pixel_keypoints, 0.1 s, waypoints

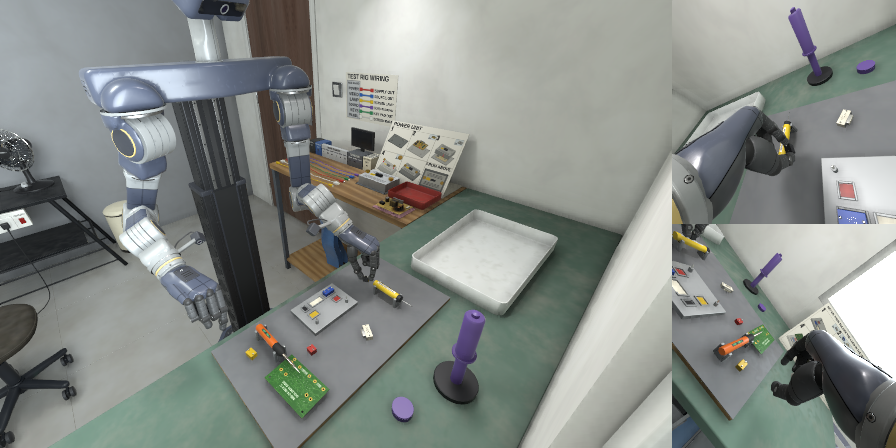R -257 211 642, 23 95 21, 85 -10 -52, 17, tips 15 25 124, 14 70 126, 7 43 74, -10 40 66, -21 39 59. L 81 138 812, 14 92 37, -90 -3 43, 3, tips 15 -33 125, 15 -59 126, 7 -44 67, -10 -42 59, -21 -41 54. Base. Camera 631, -2 -86 -52

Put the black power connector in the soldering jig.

R360569499372645503385647497t500500500i500500500m500500500r500500500l500500500 L505522481509581481514584483t500492498i501509498m500500500r501500501l501500500 B500500500
